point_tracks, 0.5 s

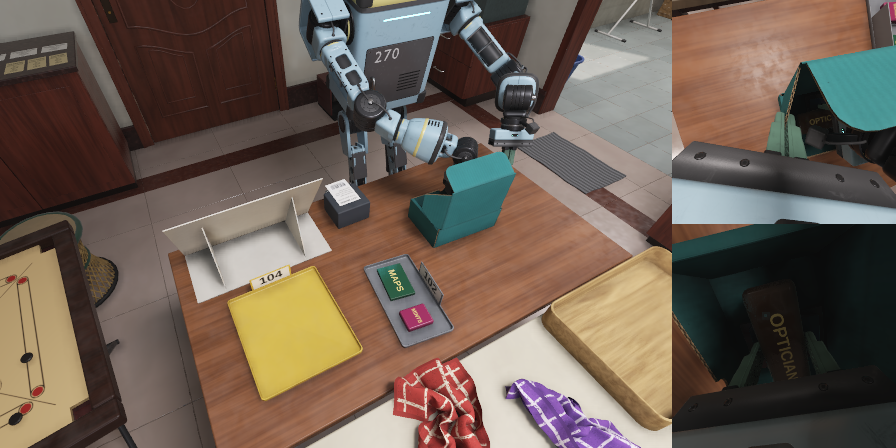R 394 -51 1225, 8 76 64, 39 57 -72, 57. L 514 -164 1134, 0 93 36, -100 -1 2, 2. Base. Camera 916, -2 -69 -73
0: (460.3, 176.7, 1.148)
1: (448.0, 201.3, 1.252)
2: (462.6, 214.0, 1.197)
10: (511.1, 128.4, 1.091)
11: (500.8, 168.9, 1.134)
12: (508.1, 168.9, 1.133)
base: (0.000, 0.000, 0.000)

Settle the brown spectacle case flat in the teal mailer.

0: (459.7, 178.5, 1.153)
1: (448.4, 203.5, 1.255)
2: (461.4, 214.9, 1.205)
10: (511.0, 128.2, 1.090)
11: (501.1, 168.7, 1.134)
12: (507.7, 168.7, 1.133)
